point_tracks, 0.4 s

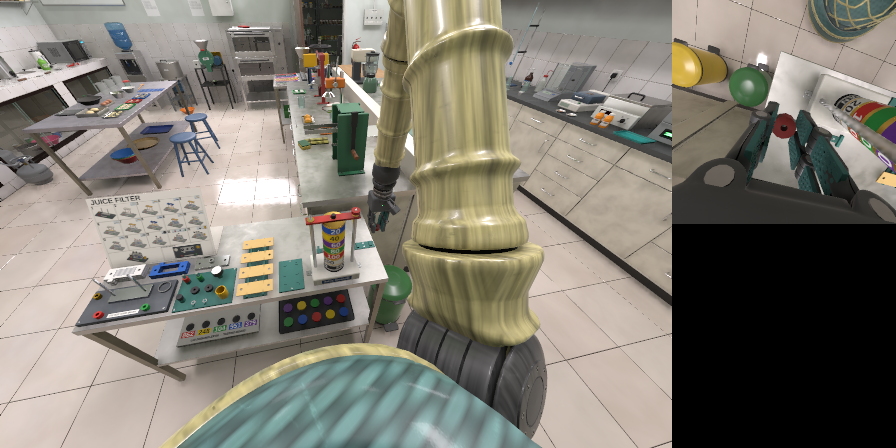R 154 3 849, 0 72 69, -98 15 -15, 25. Base. Head -41 44. Camera 803, 0 -72 -69
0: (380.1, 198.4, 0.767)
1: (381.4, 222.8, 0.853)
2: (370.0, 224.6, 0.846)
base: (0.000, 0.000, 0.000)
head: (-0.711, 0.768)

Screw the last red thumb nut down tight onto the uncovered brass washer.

0: (376.5, 173.1, 0.698)
1: (374.7, 202.6, 0.784)
2: (369.6, 204.3, 0.777)
